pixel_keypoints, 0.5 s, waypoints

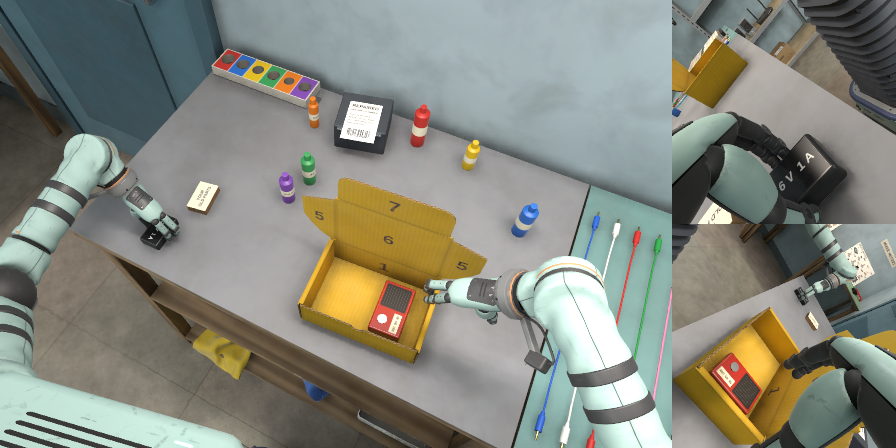R 190 128 748, 8 37 93, -92 -32 20, 81, tips 13 -11 103, 18 89 104, 4 89 105. L -373 12 1029, 2 52 85, -88 -40 26, 42, tips 13 -10 105, 18 -65 105, 4 -66 105. Base. Camera 903, -1 -51 -86

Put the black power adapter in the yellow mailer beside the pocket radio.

R637595499654642499591606499t500500500i500499500m500500500 L301455490313498489330510493t501481497i500513498m500507498 B500500500
